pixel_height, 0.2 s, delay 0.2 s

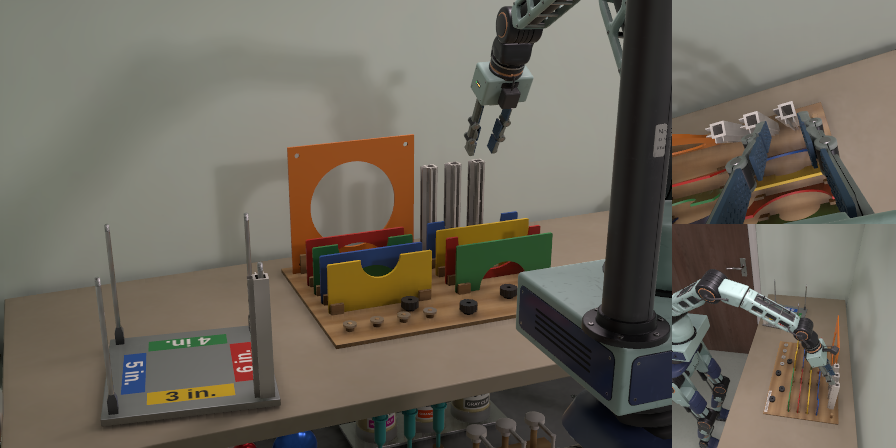R 283 451 1741, -14 88 45, 96 0 29, 37. Base. Camera 696, -1 33 94, 100 2 0

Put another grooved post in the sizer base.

R483142244501499500500 B500500500
